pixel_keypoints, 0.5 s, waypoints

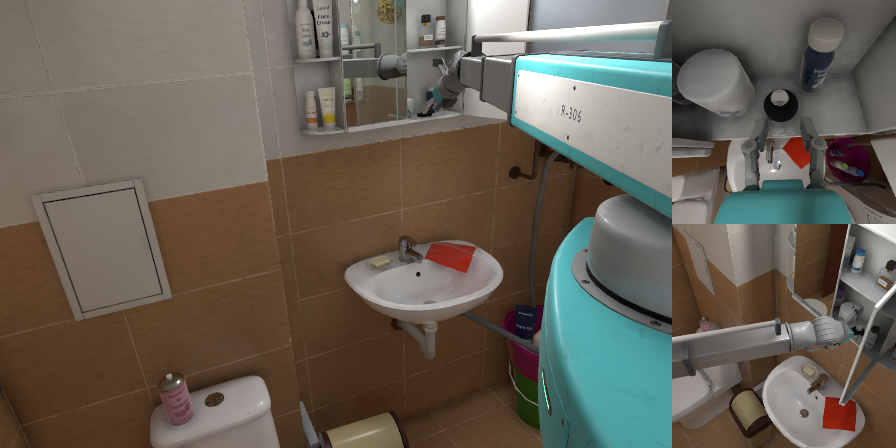R 290 -348 1296, -23 31 92, 93 -20 30, 36. Camera 1531, -8 -92 -38

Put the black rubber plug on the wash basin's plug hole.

R606290523579327520595324521
